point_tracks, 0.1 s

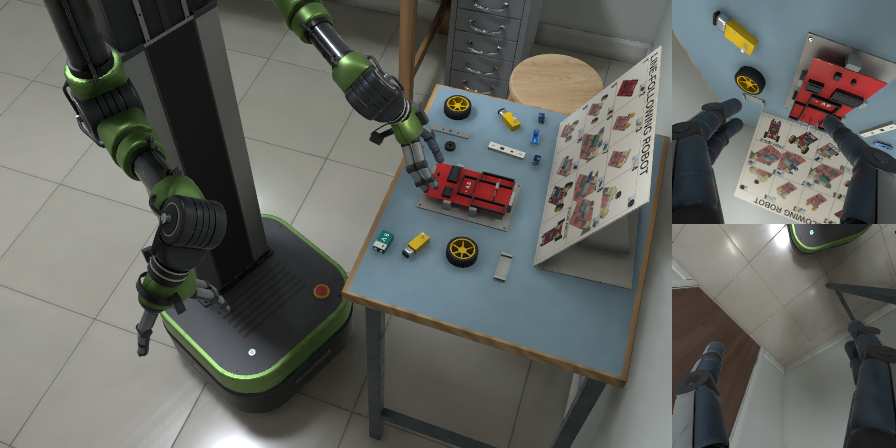R -254 167 1210, 5 60 80, 82 -48 32, 126, tips 0 -75 146, 12 74 147, -12 74 147. L 200 -111 1496, 51 77 39, 30 -58 76, 86, tips 0 51 146, 12 -52 147, -12 -52 147. Base. Camera 2059, -5 -60 -80
0: (165.0, 284.8, 1.114)
1: (142.1, 347.2, 1.187)
2: (219.9, 300.8, 1.233)
3: (0.000, -0.075, 0.146)
4: (0.012, 0.074, 0.147)
5: (-0.012, 0.074, 0.147)
10: (405.1, 120.6, 1.449)
11: (437.7, 155.4, 1.536)
12: (427.5, 182.7, 1.455)
13: (0.000, 0.051, 0.146)
14: (0.012, -0.052, 0.147)
15: (-0.012, -0.052, 0.147)
base: (0.000, 0.000, 0.000)

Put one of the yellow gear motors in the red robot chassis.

0: (165.3, 284.8, 1.114)
1: (142.3, 347.2, 1.187)
2: (220.2, 300.8, 1.233)
10: (379.4, 148.2, 1.457)
11: (422.7, 185.0, 1.510)
12: (402.0, 208.1, 1.454)
13: (0.000, 0.036, 0.145)
14: (0.012, -0.040, 0.147)
15: (-0.012, -0.040, 0.147)
base: (0.000, 0.000, -0.001)
